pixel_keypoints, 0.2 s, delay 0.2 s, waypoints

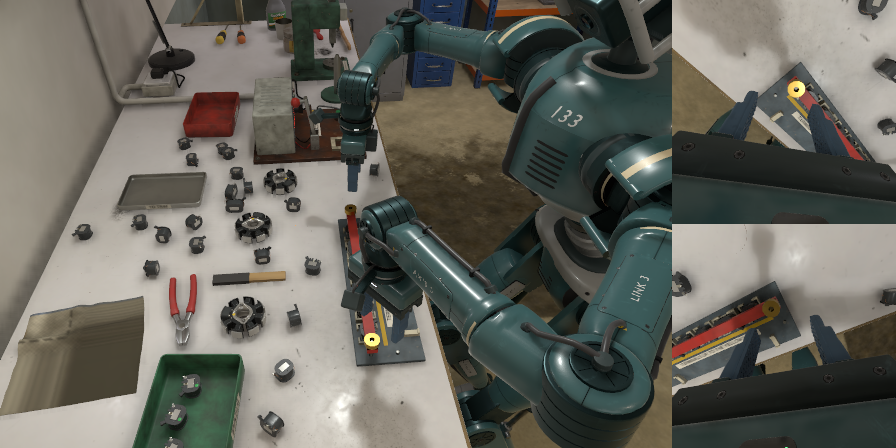R 40 -104 1070, 1 74 67, 13 -67 73, 60. L 73 155 782, 2 75 66, -66 -49 57, 60. Base. Camera 1568, -1 -74 -67

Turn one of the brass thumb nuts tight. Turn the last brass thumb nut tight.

R534284505530375505533346504 L590565353560628372604680365 B500500500
